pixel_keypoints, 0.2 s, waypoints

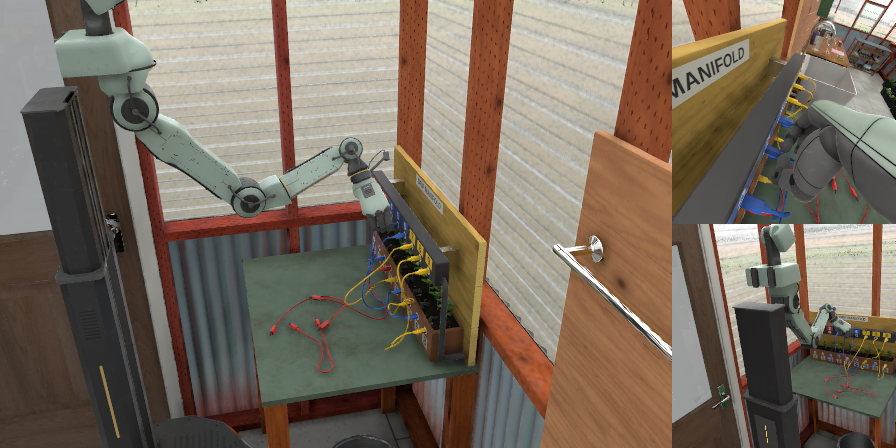R 159 12 1870, 33 77 55, 17 52 -83, 0, tips 22 41 129, 25 66 131, 8 53 89, -13 48 79. Base. Camera 1121, -2 -89 -45

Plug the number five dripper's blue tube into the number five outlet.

R542457501552500504554507500t501505499i501497498m500500498r500500498 B500500500
